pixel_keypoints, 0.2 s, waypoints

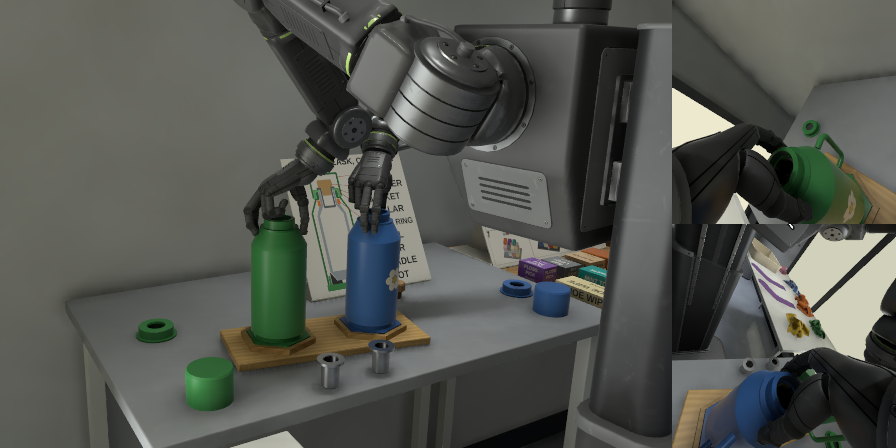R 68 -6 1155, -3 97 26, -30 24 -92, 64, tips 12 2 105, 20 78 106, 5 79 105, -8 34 54, -18 33 49. L -91 6 1093, -4 97 26, 100 2 7, 64, tips 14 -1 105, 20 -78 105, 5 -77 105, -8 -34 55, -18 -32 49. Base. Camera 501, 3 -97 -26

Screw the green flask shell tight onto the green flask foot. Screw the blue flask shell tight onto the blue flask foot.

R542393500555493482521500521t503505500i500497500m500498500r500500500l500500500 L443398501459514479428502523t498492500i500505500m500504500r500500499l501499499 B500500500
